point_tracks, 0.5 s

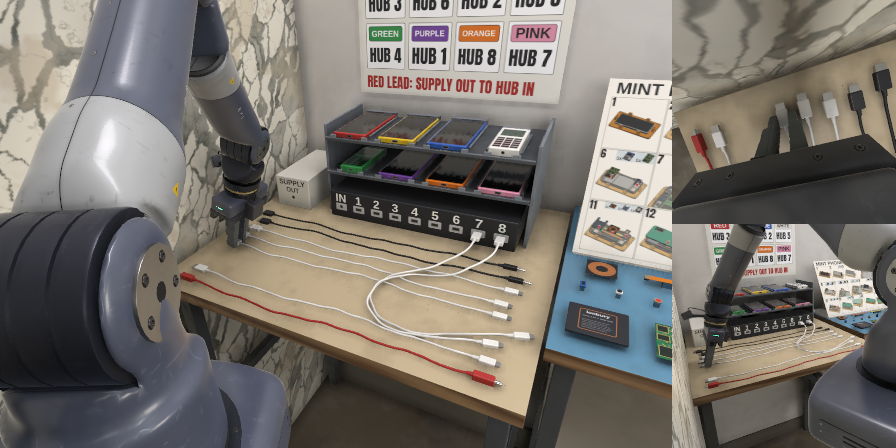R -202 29 909, -20 77 60, 50 -45 74, 15. Base. Camera 471, -7 -87 -49
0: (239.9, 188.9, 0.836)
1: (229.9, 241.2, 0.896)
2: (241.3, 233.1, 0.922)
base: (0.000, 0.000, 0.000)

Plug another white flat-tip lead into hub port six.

0: (258.8, 160.6, 0.845)
1: (252.5, 210.4, 0.918)
2: (260.5, 206.9, 0.930)
